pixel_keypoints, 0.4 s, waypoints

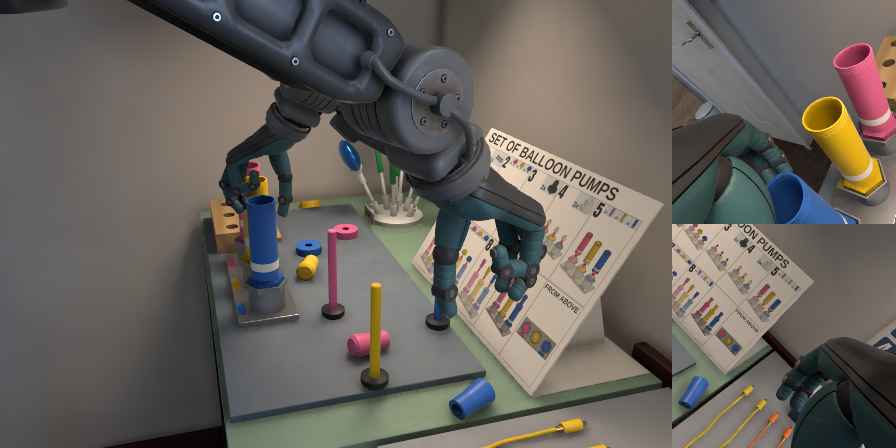R 134 64 544, 2 93 38, 86 -21 47, 59, tips 15 10 124, 24 84 125, 6 84 125, -10 40 66. L -115 -29 908, 2 92 38, 93 12 -35, 56, tips 15 -11 124, 24 -82 126, 7 -82 125, -10 -42 61. Base. Camera 1285, -1 -92 -38

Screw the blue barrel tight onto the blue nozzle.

R653417502607621500675585503t500500500r500500500 L419357498446465530403478466t500499500i500499500m500500500r500501505 B501500500
